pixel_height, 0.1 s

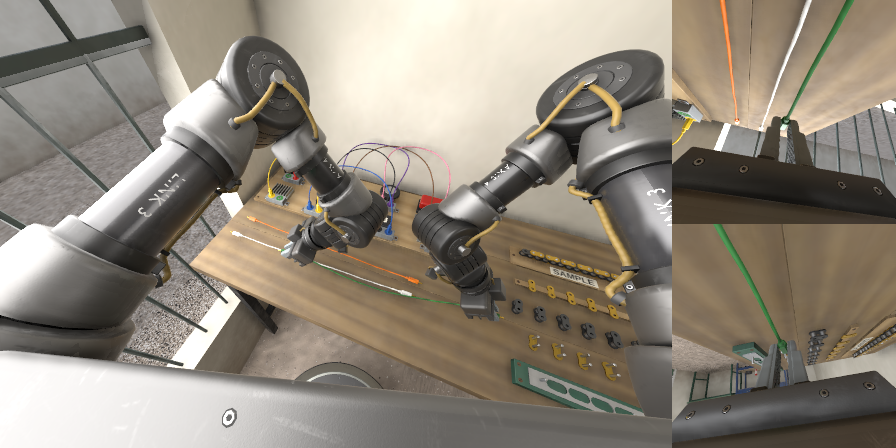R 353 519 163, 62 75 -25, 38 0 92, 11. L -131 519 325, -64 75 18, -26 1 -97, 11. Base. Camera 577, 0 78 63, 100 0 0

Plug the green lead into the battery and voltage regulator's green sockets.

R498298090501517503489 L290241090499473497489 B500500500
